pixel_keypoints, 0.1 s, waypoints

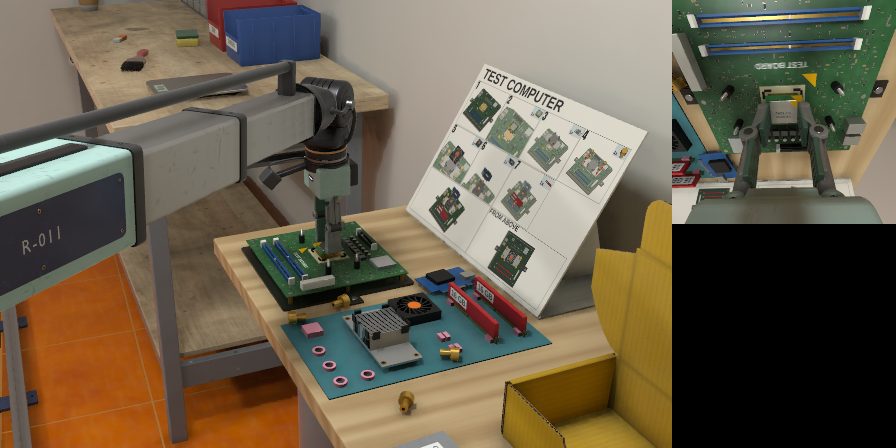R -13 24 1341, 2 90 43, -38 -39 84, 30. Base. Camera 628, -1 -91 -42

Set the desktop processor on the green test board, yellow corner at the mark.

R490419501493526510489518491 B500500500
